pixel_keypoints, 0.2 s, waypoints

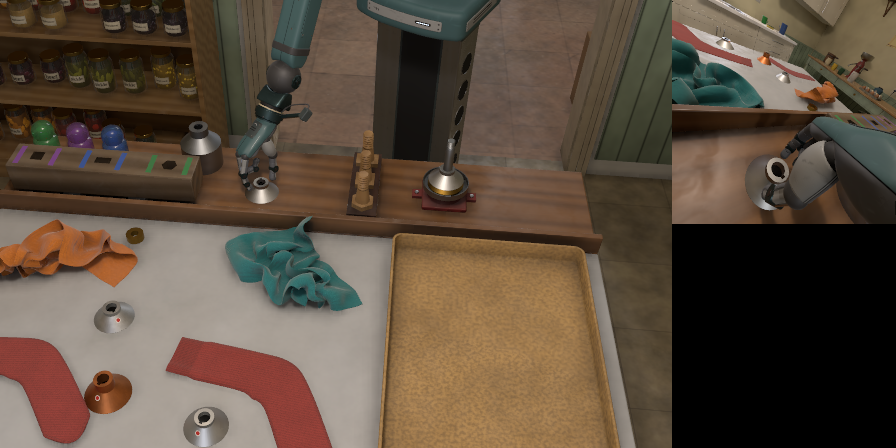R -170 -99 1714, 13 83 54, -81 40 -42, 28, tips 15 17 124, 15 77 125, 6 44 74. Base. Camera 1163, 0 -72 -70

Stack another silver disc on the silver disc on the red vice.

R419369489431427500418441499t500500500m500500499
